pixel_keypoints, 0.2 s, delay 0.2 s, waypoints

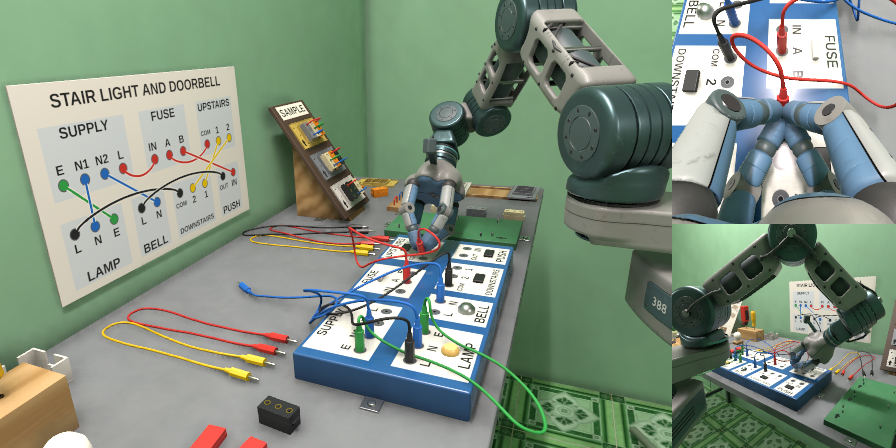R 152 28 876, -28 86 -43, -43 29 85, 6, tips 0 -15 157, 11 0 159, 0 10 158, -9 0 157. Base. Camera 396, -5 -94 -33

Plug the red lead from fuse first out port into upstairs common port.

R599438505590520509584523503t500514493i478500487m500479487r520500488 B500500500
